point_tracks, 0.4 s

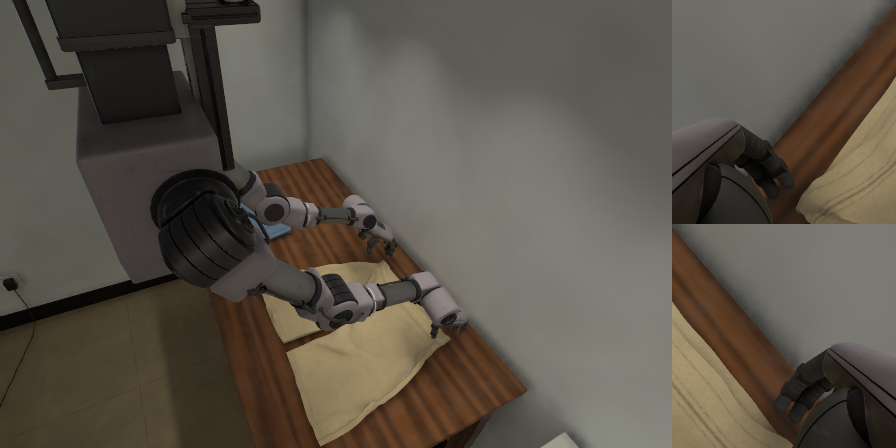R 308 309 1149, -7 78 62, 71 -40 58, 47, tips 15 16 124, 23 78 125, 5 78 125, -14 78 122, -35 79 110. L 154 106 1383, -8 77 63, -99 3 -16, 47, tips 15 -16 125, 23 -77 126, 5 -78 125, -14 -78 121, -35 -78 110. Base. Camera 1015, 4 -77 -64
0: (449.4, 300.9, 1.075)
1: (433.0, 334.1, 1.130)
2: (445.5, 321.6, 1.169)
3: (0.015, 0.016, 0.124)
4: (0.023, 0.078, 0.125)
5: (0.005, 0.078, 0.125)
6: (-0.014, 0.078, 0.122)
7: (-0.035, 0.079, 0.110)
10: (383.7, 227.1, 1.307)
11: (369.3, 253.3, 1.378)
12: (387.5, 252.4, 1.388)
13: (0.015, -0.016, 0.125)
14: (0.023, -0.077, 0.126)
15: (0.005, -0.078, 0.125)
16: (-0.014, -0.078, 0.121)
17: (-0.035, -0.078, 0.110)
base: (0.000, 0.000, 0.000)

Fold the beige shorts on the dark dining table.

0: (449.7, 300.1, 1.069)
1: (432.6, 333.9, 1.123)
2: (446.2, 320.6, 1.164)
3: (0.015, 0.013, 0.124)
4: (0.023, 0.080, 0.125)
5: (0.005, 0.080, 0.125)
6: (-0.014, 0.080, 0.122)
7: (-0.035, 0.080, 0.110)
10: (383.2, 225.6, 1.302)
11: (368.2, 252.0, 1.373)
12: (387.5, 251.1, 1.384)
13: (0.015, -0.014, 0.125)
14: (0.023, -0.080, 0.126)
15: (0.005, -0.081, 0.125)
16: (-0.014, -0.081, 0.122)
17: (-0.036, -0.081, 0.110)
